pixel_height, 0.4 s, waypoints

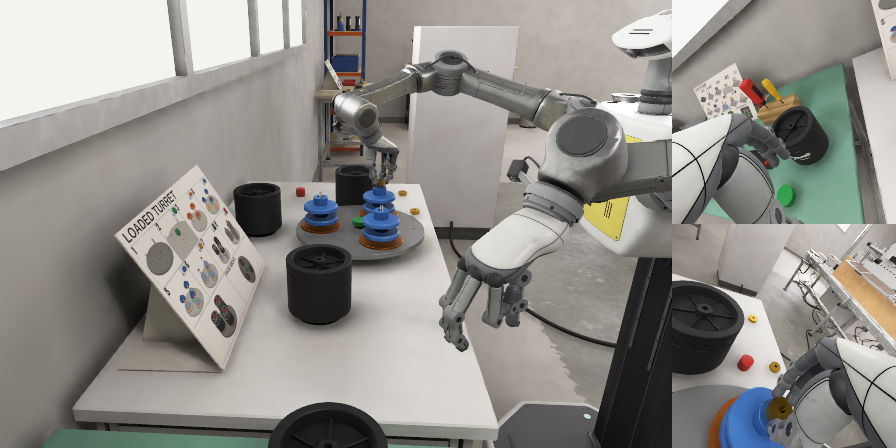R 127 412 1352, 0 100 0, 71 0 71, 22, tips 15 31 134, 26 68 135, 6 70 135, -12 47 60. L 179 333 495, 0 100 0, 87 0 49, 71, tips 12 -8 134, 26 -94 135, 7 -94 136, -11 -44 71. Base. Camera 568, 0 38 93, 100 0 0

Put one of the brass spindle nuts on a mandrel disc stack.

R378179155499589501485t503529489i497484494m500484493r500500500 L483323235500500500501t500500500i500500500m500500500r500500499
